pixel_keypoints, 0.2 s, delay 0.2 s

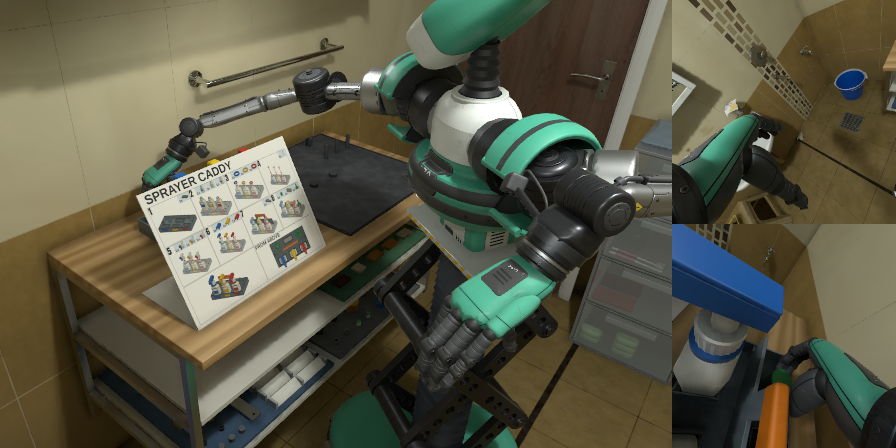R -451 -42 1457, -3 87 49, -80 27 -53, 31, tips 16 22 124, 24 68 126, 6 68 125, -10 42 56, -22 42 51. L 155 152 653, -3 85 52, 93 -16 32, 96, tips 15 12 123, 21 -106 124, 4 -106 125, -12 -107 122, -28 -104 102. Base. Camera 797, 4 -85 -52

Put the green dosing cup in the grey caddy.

R322415502335475499321480504t501515497i499491498m499494498r500499500l501499500 L648570500 B500500500
